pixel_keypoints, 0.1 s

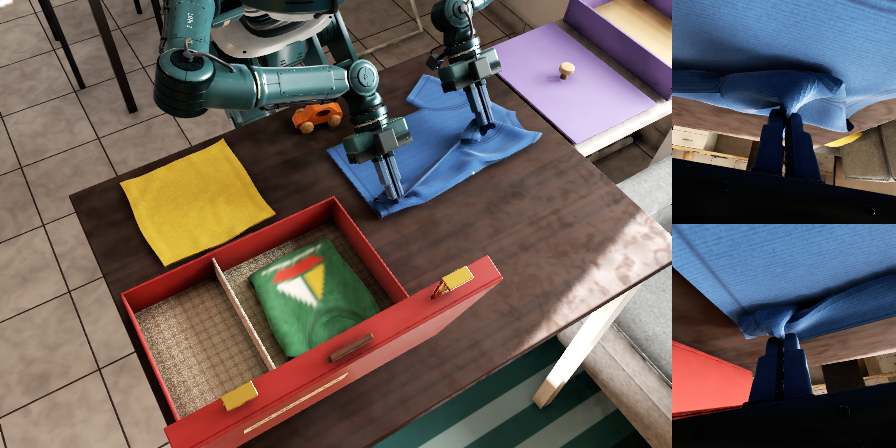R 105 -60 1139, 34 91 23, 86 -40 31, 3. L 291 -208 1232, 35 91 23, 86 -41 30, 5. Base. Camera 924, 0 -59 -81

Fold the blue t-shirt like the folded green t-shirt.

R536355496554451496562445494 L631246487656330487643339485 B500500500
